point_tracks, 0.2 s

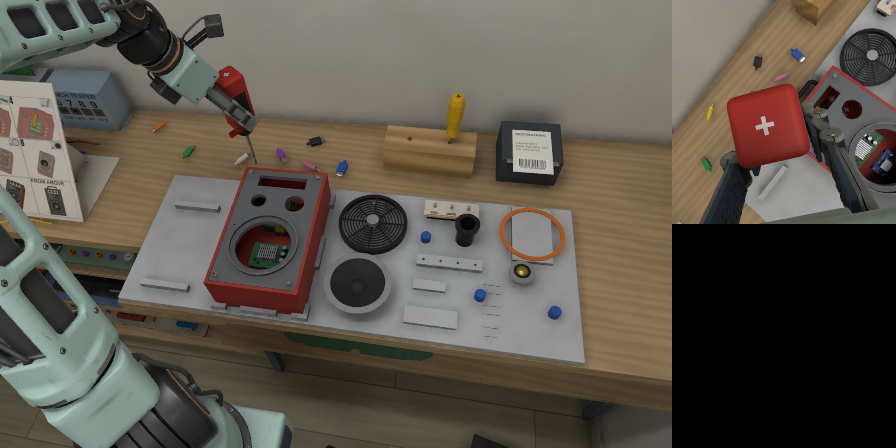R -172 -196 884, 40 26 88, 66 58 -47, 41. Base. Camera 862, -9 -56 -82
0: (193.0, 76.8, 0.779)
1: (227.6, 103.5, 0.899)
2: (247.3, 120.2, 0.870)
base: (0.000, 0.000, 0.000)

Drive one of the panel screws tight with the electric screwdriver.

0: (185.0, 80.8, 0.783)
1: (223.1, 108.6, 0.900)
2: (238.7, 123.0, 0.875)
